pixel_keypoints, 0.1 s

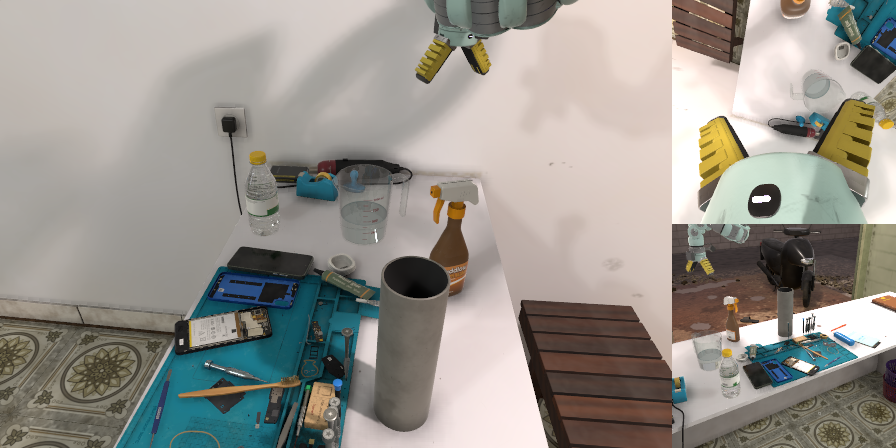R 219 -277 895, 1 83 56, -92 23 -33, 87. Camera 673, -1 -83 -55

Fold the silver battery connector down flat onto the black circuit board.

R619178503634272507588285504
